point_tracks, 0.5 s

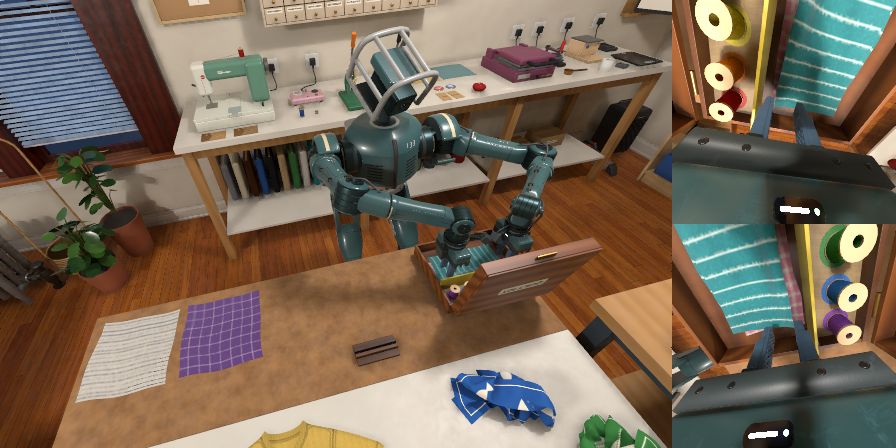R 347 140 982, 6 72 69, 24 66 -71, 29. L 534 102 1004, 7 72 69, -24 -66 71, 29. Base. Camera 864, -6 -72 -69
0: (453.6, 241.7, 0.898)
1: (442.1, 261.9, 0.999)
2: (449.8, 273.9, 0.964)
10: (514.2, 228.6, 0.921)
11: (497.5, 249.5, 1.021)
12: (506.9, 260.7, 0.987)
base: (0.000, 0.000, 0.000)

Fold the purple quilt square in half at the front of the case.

0: (455.6, 227.0, 0.870)
1: (442.6, 247.8, 0.975)
2: (452.7, 262.9, 0.931)
10: (518.6, 214.2, 0.891)
11: (499.3, 235.5, 0.997)
12: (511.8, 249.8, 0.953)
